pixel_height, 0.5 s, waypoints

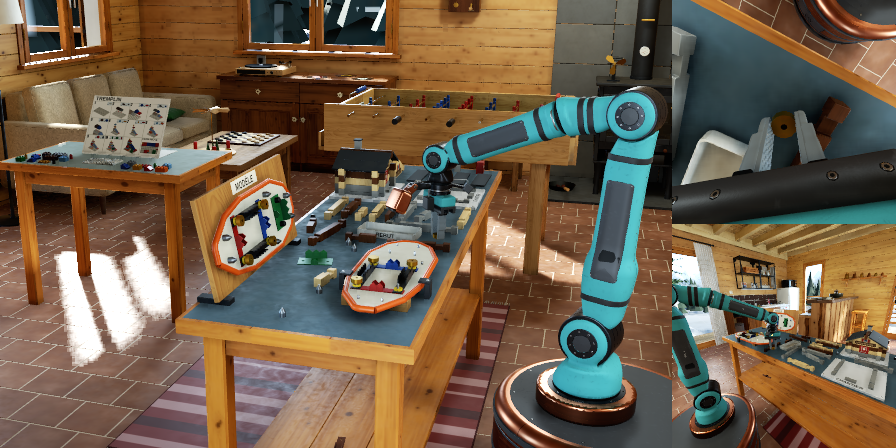R 295 699 2264, 0 100 1, 37 0 -93, 25. Base. Camera 735, 0 28 96, 100 0 0

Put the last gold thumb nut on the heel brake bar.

R433214109499438500475 B500500500
